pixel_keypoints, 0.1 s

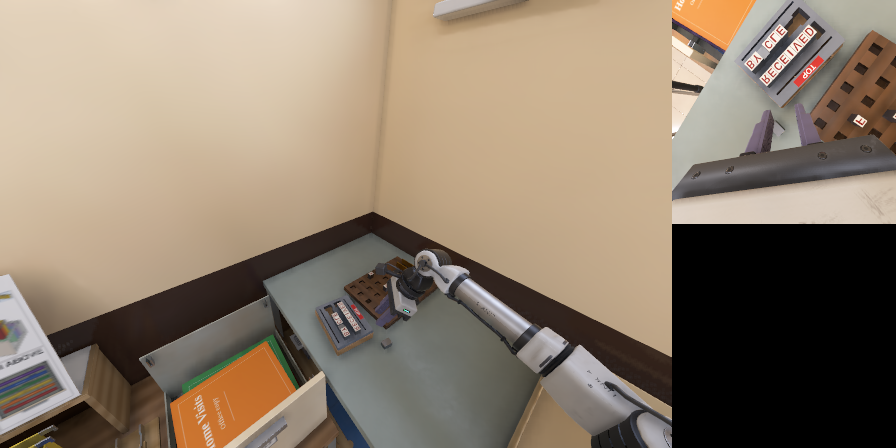R 126 260 634, -46 75 48, 11 -49 87, 31. Base. Camera 1427, 0 -87 -49

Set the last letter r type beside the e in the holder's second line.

R576597517550649496545626496 B500500500
